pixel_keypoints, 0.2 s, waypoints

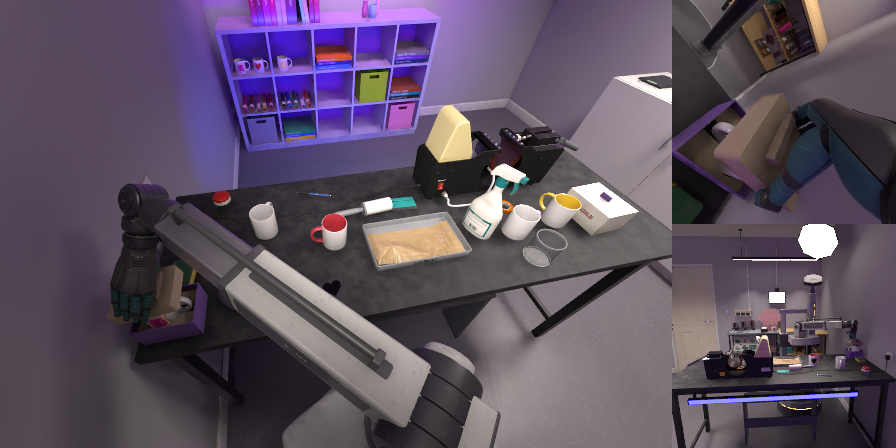R -438 164 649, -42 61 67, 22 78 -58, 93, tips 15 -15 119, 22 106 118, 4 101 123, -13 100 120, -28 98 101. Base. Camera 757, 0 -67 -74

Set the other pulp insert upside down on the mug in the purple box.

R311567508316575504308639511t500505501i499491503r500500500l500500500 B500500500
